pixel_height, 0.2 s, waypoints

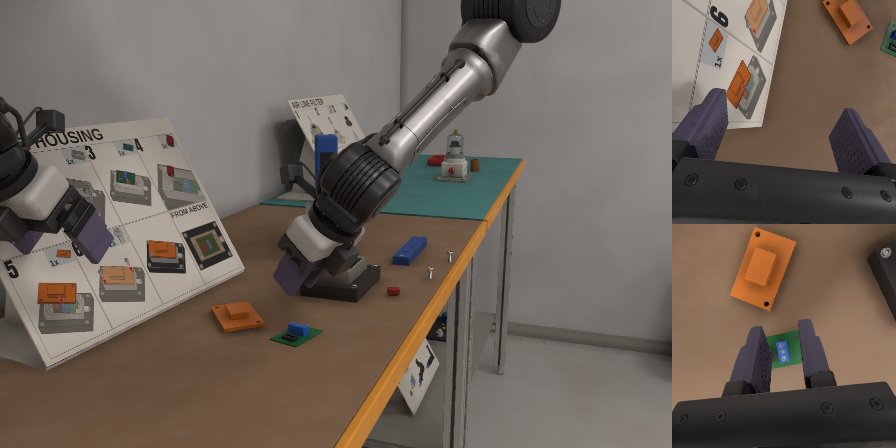R -55 269 812, -48 79 38, 61 -1 79, 28. L -317 191 713, 23 79 57, 92 0 -38, 94. Base. Camera 347, 0 24 97, 100 1 0

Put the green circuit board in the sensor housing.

R293288063499493500500 L061239157 B500500500
